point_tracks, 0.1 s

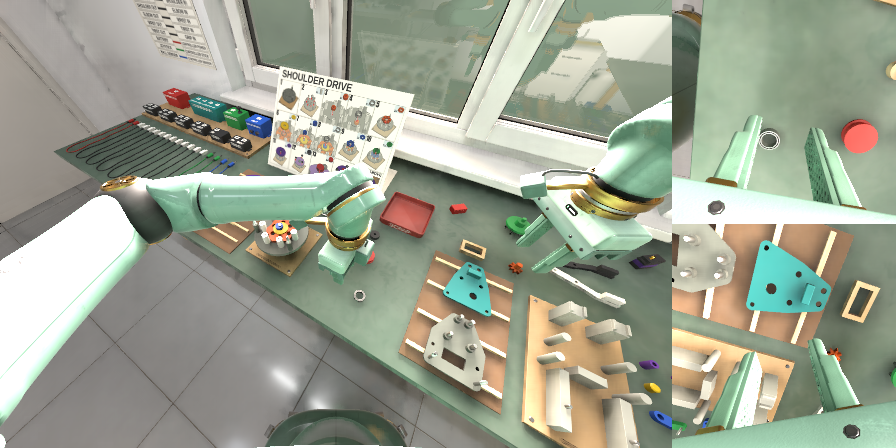R 333 50 375, 0 64 77, 0 -77 64, 40. L 17 94 463, -1 62 78, 50 -68 54, 37. Base. Head 0 51. Camera 496, 0 -63 -78
0: (598.4, 201.7, 0.283)
1: (544.2, 268.7, 0.356)
2: (524.0, 238.0, 0.394)
10: (346.0, 234.5, 0.369)
11: (349.7, 257.8, 0.478)
12: (336.5, 279.7, 0.447)
base: (0.000, 0.000, 0.000)
head: (0.000, 0.891)

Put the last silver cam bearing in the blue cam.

0: (598.4, 201.8, 0.283)
1: (544.1, 268.8, 0.356)
2: (523.9, 238.0, 0.394)
10: (363.1, 251.3, 0.369)
11: (363.1, 270.9, 0.478)
12: (350.4, 293.4, 0.447)
